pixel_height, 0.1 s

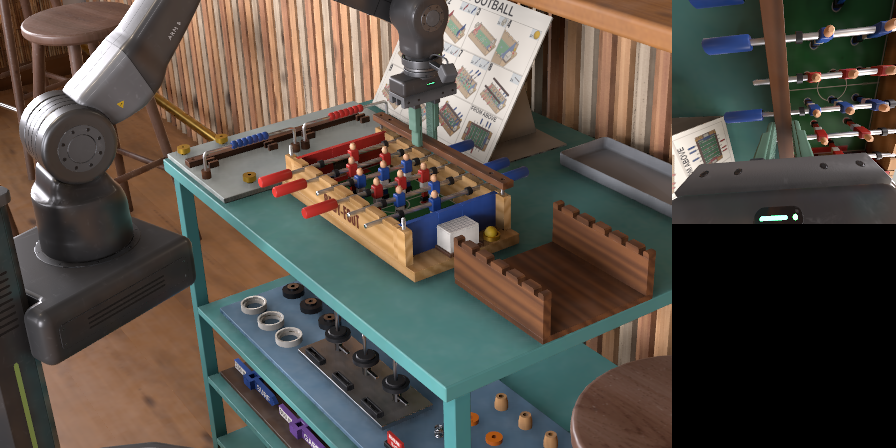R 104 786 1825, 0 100 0, -86 0 -51, 21. Base. Camera 897, -3 46 89, 100 7 0

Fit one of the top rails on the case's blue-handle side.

R424138107500500500479 B500500500
